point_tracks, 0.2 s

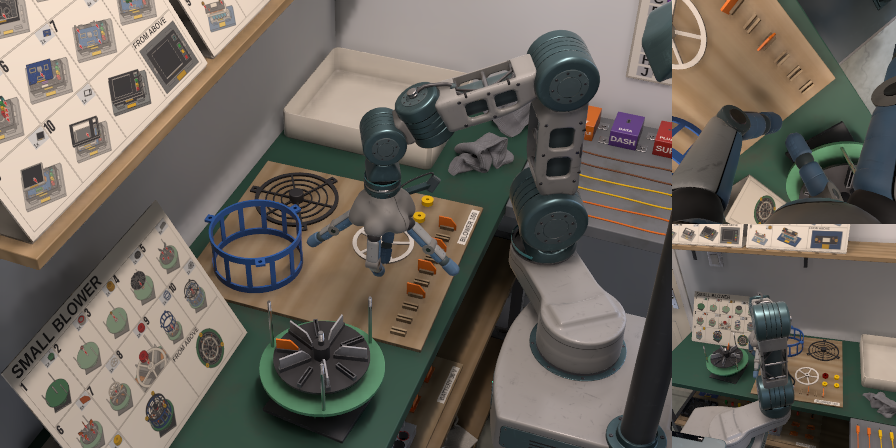R 78 64 1811, 2 77 64, -32 61 -72, 13, tips 0 -16 158, 124 0 138, 0 16 158, -124 0 138. Base. Camera 2218, -2 -77 -64
0: (381.2, 205.9, 1.734)
1: (383.4, 254.2, 1.823)
2: (377.9, 266.4, 1.799)
3: (0.000, -0.016, 0.158)
4: (0.124, 0.000, 0.138)
5: (0.000, 0.016, 0.158)
6: (-0.124, 0.000, 0.138)
base: (0.000, 0.000, 0.000)

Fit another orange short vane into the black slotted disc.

0: (401.5, 202.4, 1.782)
1: (405.1, 250.0, 1.869)
2: (399.5, 261.8, 1.846)
